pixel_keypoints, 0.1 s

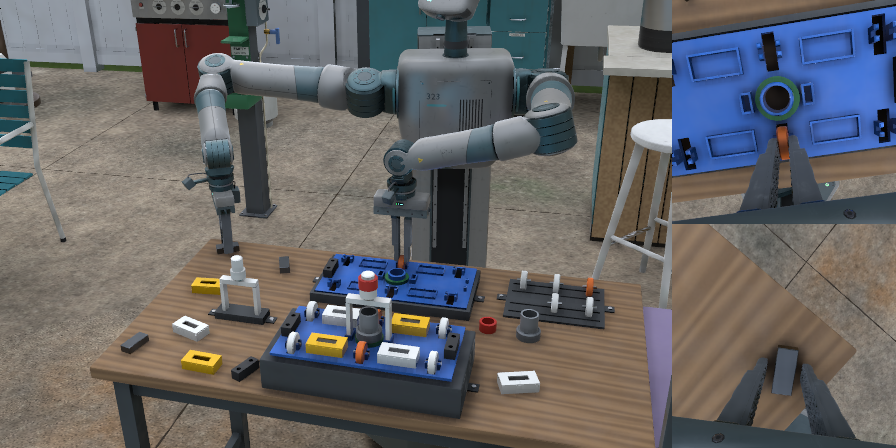R -291 54 2146, 3 90 44, -25 -42 87, 44. L 163 78 1967, 4 89 45, -96 -9 27, 13. Base. Camera 994, -4 -90 -44

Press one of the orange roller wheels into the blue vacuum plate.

R387468500392532508391526492 L564479500554543501575547498 B500500500
